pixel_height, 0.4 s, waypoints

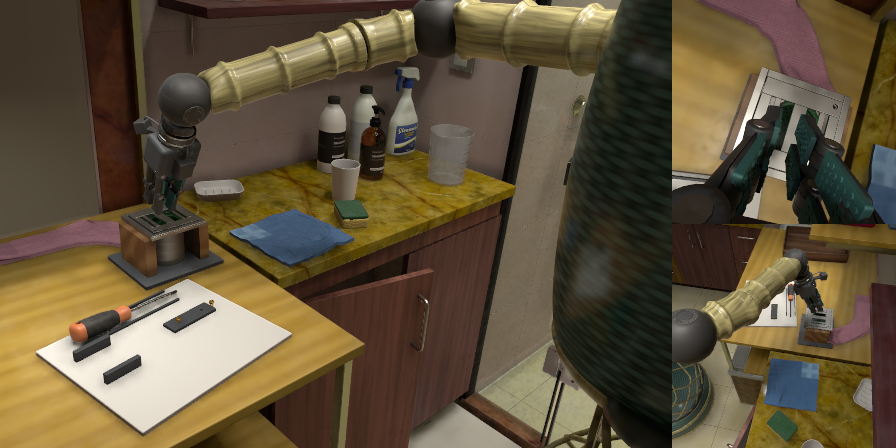R -301 483 1088, -30 91 30, 69 -1 72, 16. Base. Camera 635, 3 43 90, 100 -6 0

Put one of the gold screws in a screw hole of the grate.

R166250115481472470499 B500500500
